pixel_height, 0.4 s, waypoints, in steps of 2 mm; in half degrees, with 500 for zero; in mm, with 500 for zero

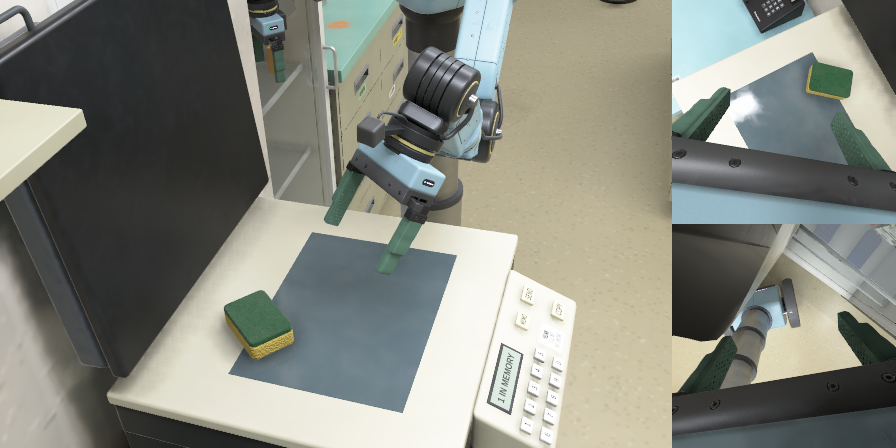R -192 733 1569, 0 100 0, -44 0 90, 110. L -9 590 761, -50 81 -31, -51 1 86, 110. Camera 1828, -4 60 80, 100 7 0

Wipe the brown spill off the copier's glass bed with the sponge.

done
